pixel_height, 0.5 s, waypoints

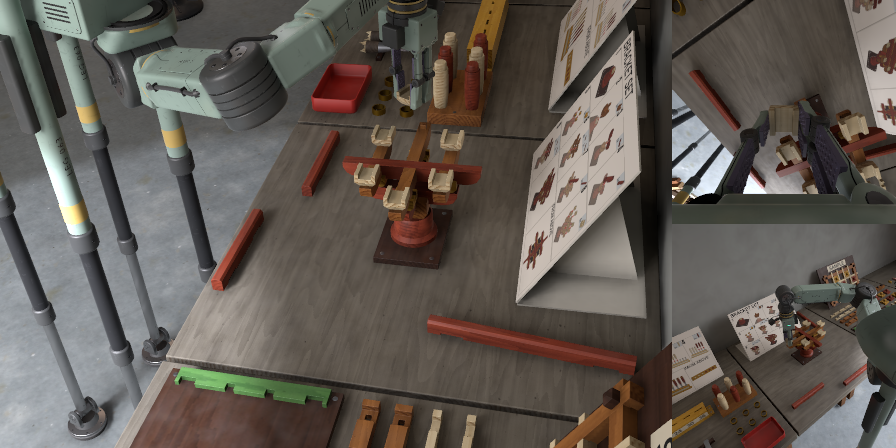R 65 727 1296, 0 100 0, 73 0 -68, 33. Base. Camera 939, -5 61 79, 100 8 0

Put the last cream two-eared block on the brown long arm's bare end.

R419097210500457500467
